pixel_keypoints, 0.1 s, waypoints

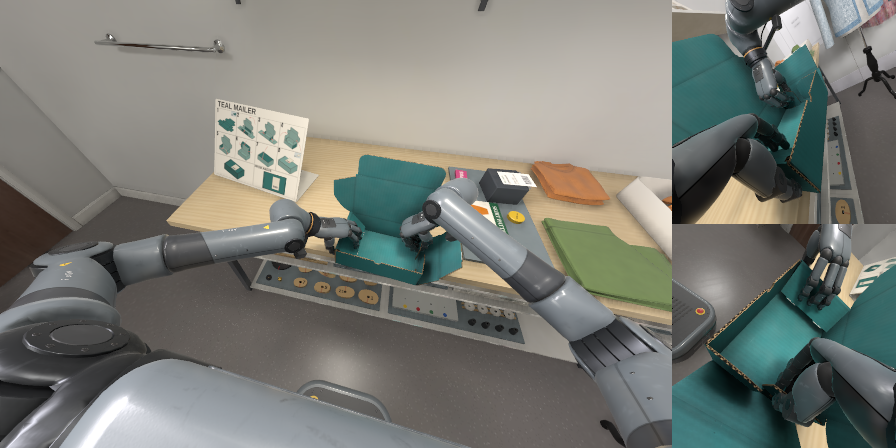R 248 72 688, 35 66 67, -88 -2 48, 0, tips 17 32 122, 23 46 122, 6 47 121, -12 45 119. L 23 71 686, 22 59 78, -93 36 -1, 54, tips 17 -16 126, 27 -82 127, 6 -92 125, -18 -102 122. Base. Camera 1408, 0 -65 -76

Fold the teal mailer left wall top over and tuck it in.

R573497510581537506575536506t502535483i499482489m500491494r500499499 L497498518498537514514531507t501484496i500509498m500510499r500503500 B500500499
